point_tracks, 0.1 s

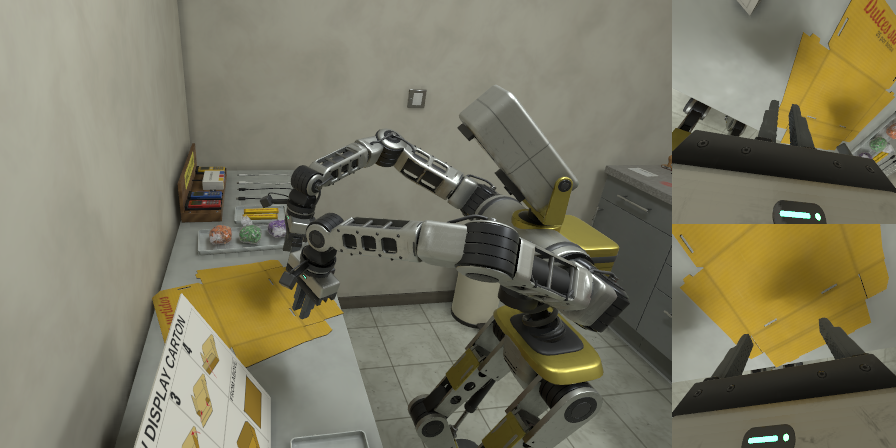R -120 83 1164, -25 89 39, -18 -44 88, 93. L -73 179 963, -27 78 56, -61 -59 53, 16. Base. Camera 733, 5 -90 -44
0: (298.2, 213.2, 1.117)
1: (290.2, 266.9, 1.114)
2: (286.2, 244.8, 1.214)
10: (314.2, 266.3, 0.895)
11: (295.7, 301.9, 0.973)
12: (305.4, 313.7, 0.953)
base: (0.000, 0.000, 0.000)

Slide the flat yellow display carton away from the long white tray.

0: (282.1, 225.7, 1.142)
1: (271.7, 277.7, 1.139)
2: (269.3, 255.6, 1.236)
10: (303.2, 278.5, 0.936)
11: (284.5, 312.3, 1.009)
12: (290.3, 318.6, 1.001)
